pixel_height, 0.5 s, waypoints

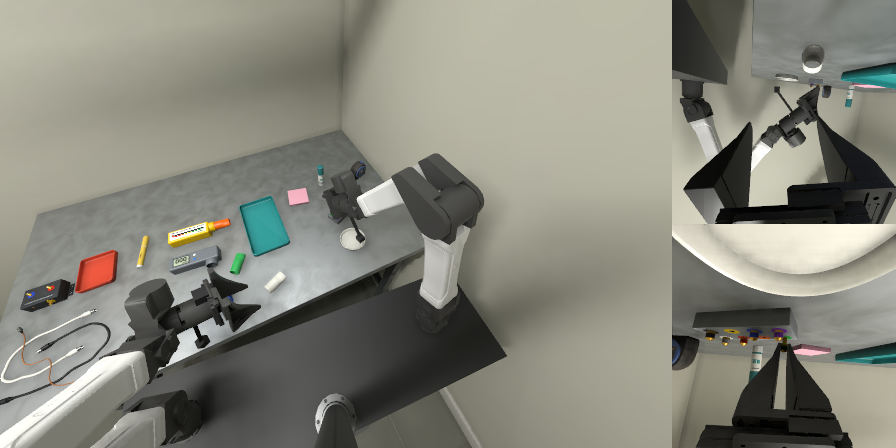R -10 658 502, -42 67 62, -84 -1 -55, 8. L -223 591 172, 75 31 58, -65 20 74, 75. Camera 695, 0 83 56, 100 0 0

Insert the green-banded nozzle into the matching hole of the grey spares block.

R332212034505500504498 L249297104500500500500
